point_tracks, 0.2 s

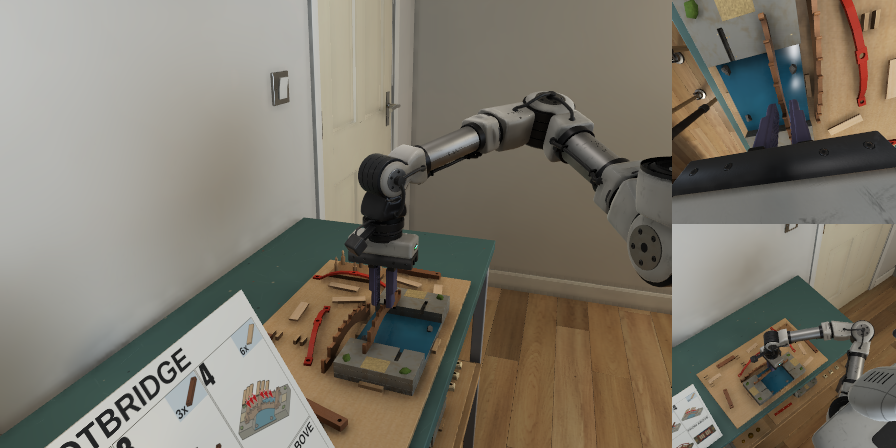R 83 132 907, 3 94 34, -92 -11 37, 15. Base. Camera 529, -3 -94 -35
0: (382.3, 234.4, 0.866)
1: (391.6, 299.4, 0.900)
2: (372.4, 296.1, 0.914)
base: (0.000, 0.000, 0.000)

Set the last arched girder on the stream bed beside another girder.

0: (378.9, 226.3, 0.860)
1: (389.5, 292.3, 0.894)
2: (368.2, 288.6, 0.909)
